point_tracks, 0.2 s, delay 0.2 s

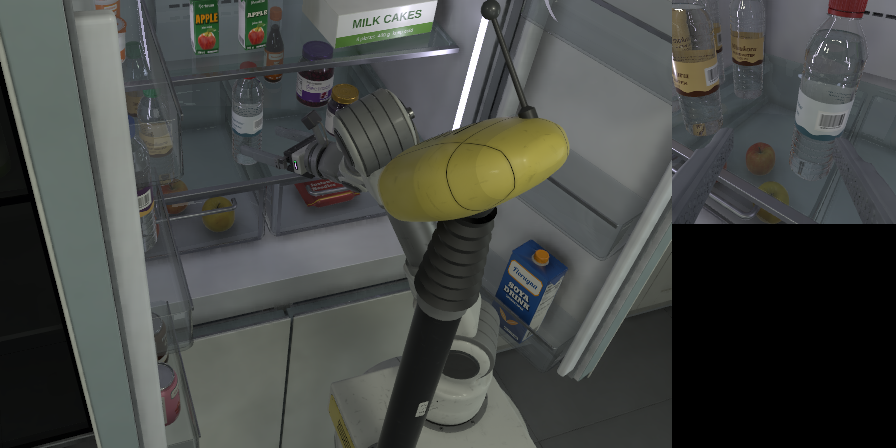R -138 -160 1405, -74 -28 62, 66 -47 58, 80. Camera 1001, 10 -71 -70
0: (307.7, 153.6, 1.331)
1: (244.2, 150.8, 1.376)
2: (281.5, 129.7, 1.434)

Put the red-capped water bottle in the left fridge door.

0: (310.8, 155.3, 1.365)
1: (251.5, 145.2, 1.417)
2: (291.5, 127.6, 1.469)
